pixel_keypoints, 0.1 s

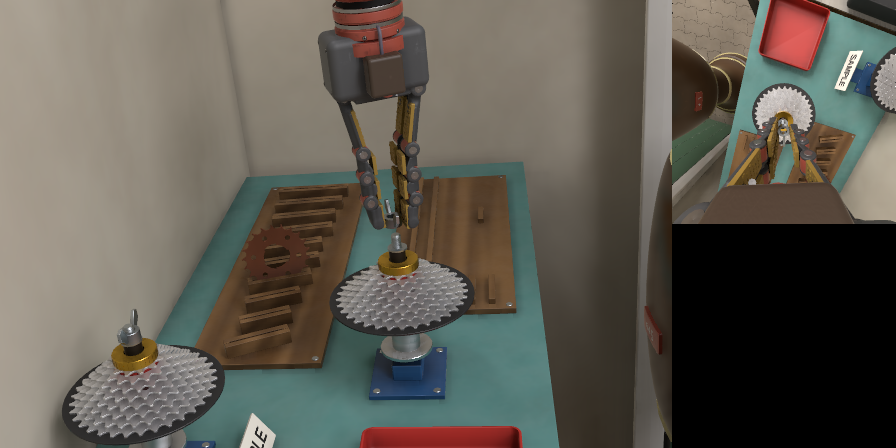R 54 -19 905, 13 89 43, -97 21 -14, 17. Base. Camera 577, -12 -90 -43

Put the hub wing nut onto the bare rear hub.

R540305501568471500537481501 B500500500
